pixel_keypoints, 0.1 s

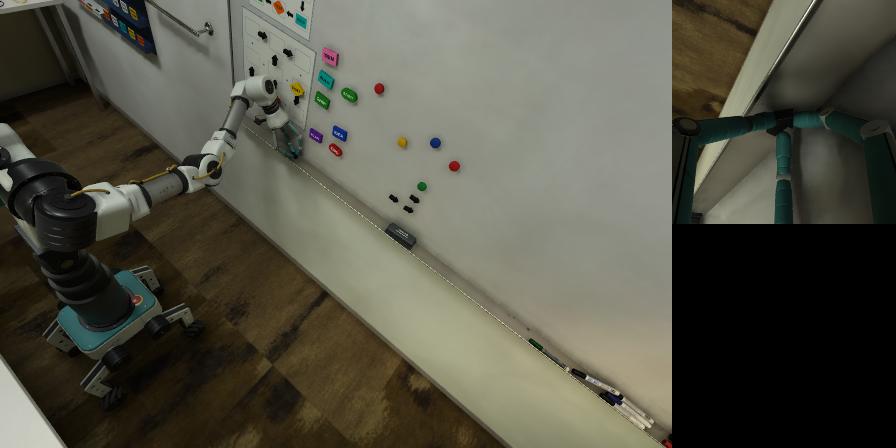R -170 -290 1368, 31 62 72, 61 -71 35, 14, tips 0 -14 199, 13 8 199, -9 5 197. Base. Camera 1819, 19 -58 -79

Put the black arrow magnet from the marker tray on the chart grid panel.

R445358501456396503459391500t500504499i497496499m500501501 B500500500
